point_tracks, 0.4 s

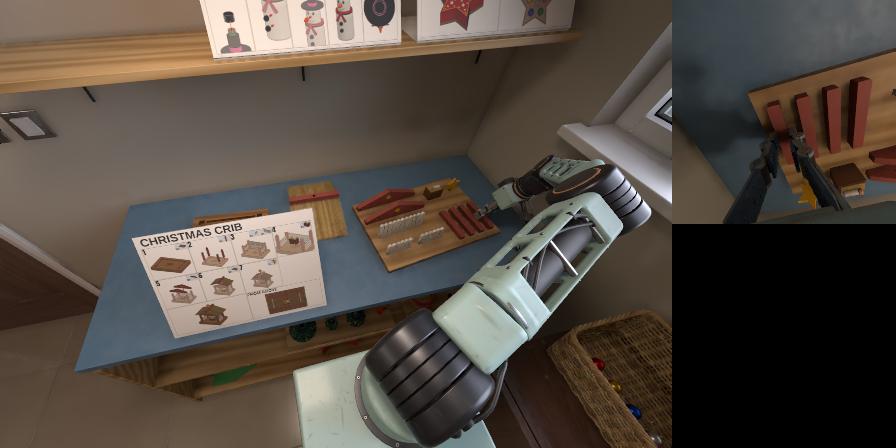R 524 -39 960, -12 34 93, -94 27 -22, 17. Base. Head -14 51. Camera 770, 0 -63 -78
0: (506.3, 197.5, 0.848)
1: (486.5, 210.6, 0.964)
2: (478.0, 213.4, 0.956)
base: (0.000, 0.000, 0.000)
head: (-0.244, 0.894)

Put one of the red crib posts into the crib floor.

0: (511.2, 193.8, 0.808)
1: (487.5, 207.8, 0.923)
2: (483.0, 210.1, 0.918)
head: (-0.243, 0.891)
